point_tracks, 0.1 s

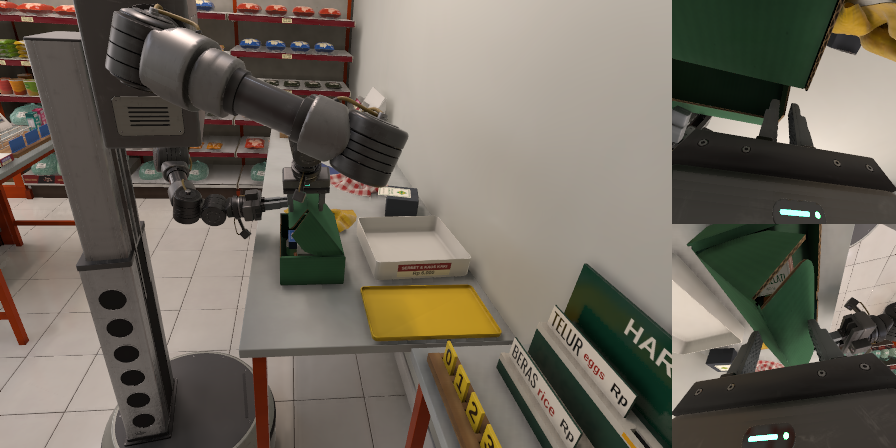R -77 -46 1040, -6 60 80, -99 3 -10, 65. L -148 -65 1189, 99 -12 6, -11 -47 88, 15. Base. Camera 635, 5 -88 -47
0: (305.3, 172.4, 0.944)
1: (321.4, 204.6, 1.044)
2: (288.7, 205.5, 1.036)
10: (244.2, 205.5, 1.181)
11: (285.0, 198.4, 1.204)
12: (285.1, 203.3, 1.174)
base: (0.000, 0.000, 0.000)

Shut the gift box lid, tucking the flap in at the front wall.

0: (299.5, 175.6, 0.947)
1: (318.3, 206.4, 1.046)
2: (286.9, 209.1, 1.040)
10: (237.4, 203.8, 1.188)
11: (278.1, 196.7, 1.210)
12: (277.9, 201.5, 1.180)
